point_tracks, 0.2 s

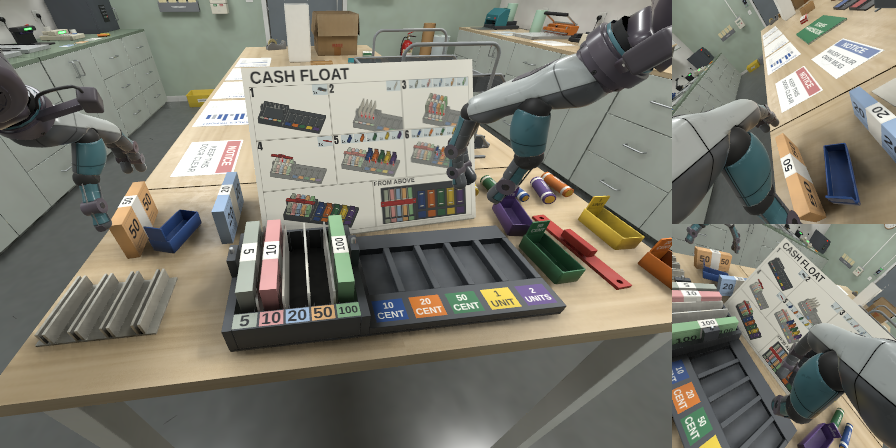R 205 -59 418, 1 78 63, -60 -50 62, 30, tips 21 33 153, 30 83 155, 6 83 154. L -369 -53 509, -1 77 64, 24 62 -75, 119, tips 21 30 142, 30 -146 143, 6 -146 144. Base. Head -7 39. Camera 367, 0 -78 -62
0: (510.6, 92.3, 0.342)
1: (495.9, 189.1, 0.402)
2: (464.0, 174.8, 0.433)
3: (0.021, 0.033, 0.153)
4: (0.030, 0.083, 0.155)
5: (0.006, 0.083, 0.154)
10: (84.1, 123.9, 0.432)
11: (107.9, 216.5, 0.457)
12: (132.7, 172.4, 0.560)
13: (0.021, 0.030, 0.142)
14: (0.030, -0.146, 0.143)
15: (0.006, -0.146, 0.144)
base: (0.000, 0.000, 0.000)
head: (-0.120, 0.673)

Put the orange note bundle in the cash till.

0: (510.5, 92.4, 0.342)
1: (495.8, 189.2, 0.402)
2: (463.9, 174.8, 0.433)
10: (87.5, 127.6, 0.436)
11: (110.7, 219.2, 0.461)
12: (134.9, 174.9, 0.565)
